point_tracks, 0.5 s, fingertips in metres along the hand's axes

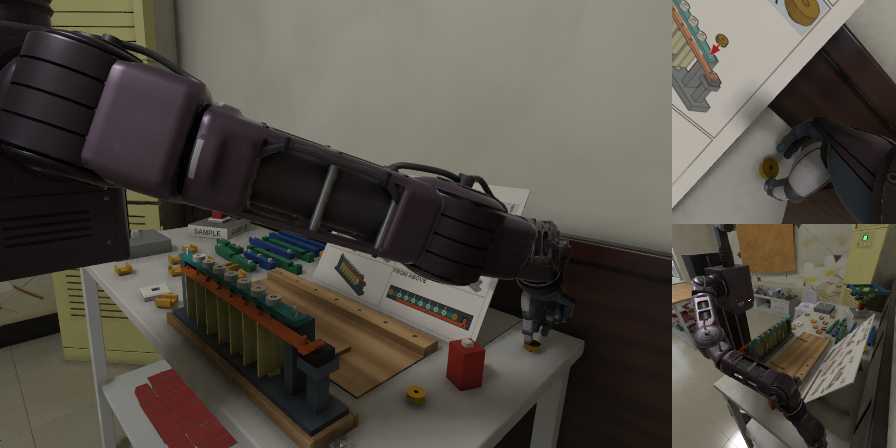R 337 183 686, -2 97 23, 74 -13 66, 34, tips 13 16 104, 20 62 105, 5 62 105, -9 33 56, -18 33 50. Base. Camera 1143, 2 -97 -23
0: (543.9, 263.7, 0.659)
1: (527.1, 336.2, 0.668)
2: (540.4, 326.3, 0.704)
3 thumb: (0.013, 0.016, 0.104)
4 index: (0.020, 0.062, 0.105)
5 middle: (0.005, 0.062, 0.105)
6 ring: (-0.009, 0.033, 0.056)
7 little: (-0.018, 0.033, 0.050)
base: (0.000, 0.000, 0.000)

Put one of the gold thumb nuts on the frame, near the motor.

0: (541.6, 275.7, 0.664)
1: (526.9, 346.0, 0.678)
2: (536.6, 338.4, 0.704)
3 thumb: (0.013, 0.022, 0.104)
4 index: (0.020, 0.053, 0.105)
5 middle: (0.005, 0.053, 0.105)
7 little: (-0.017, 0.033, 0.050)
